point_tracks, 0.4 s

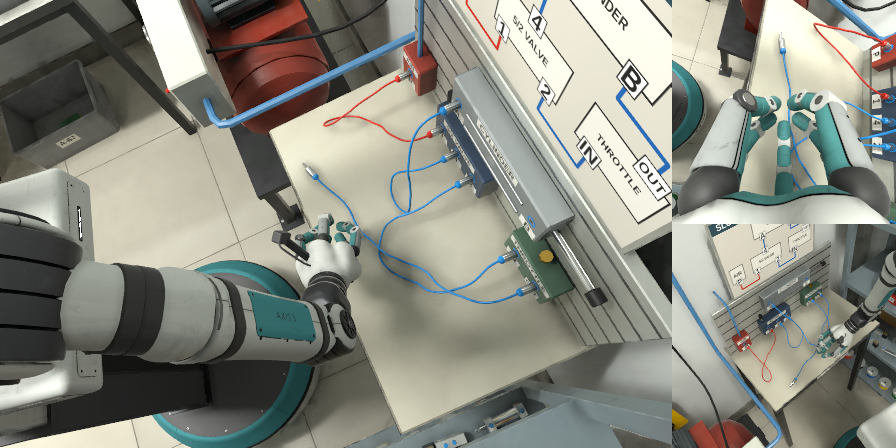R -9 15 841, 3 -53 85, 99 12 4, 21, tips 0 -19 146, 19 -6 146, 11 15 146, -11 15 146, -17 -5 146. Camera 884, -16 -28 -95
0: (327.3, 272.8, 0.740)
1: (318.7, 230.2, 0.841)
2: (341.6, 232.9, 0.842)
3: (0.000, -0.019, 0.146)
4: (0.019, -0.006, 0.146)
5: (0.011, 0.015, 0.146)
6: (-0.011, 0.015, 0.146)
7: (-0.017, -0.005, 0.146)

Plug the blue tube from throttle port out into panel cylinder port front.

0: (328.7, 230.2, 0.769)
1: (307.4, 204.6, 0.874)
2: (331.2, 201.3, 0.879)
3: (0.000, -0.020, 0.146)
5: (0.012, 0.017, 0.147)
6: (-0.012, 0.016, 0.147)
7: (-0.019, -0.006, 0.147)
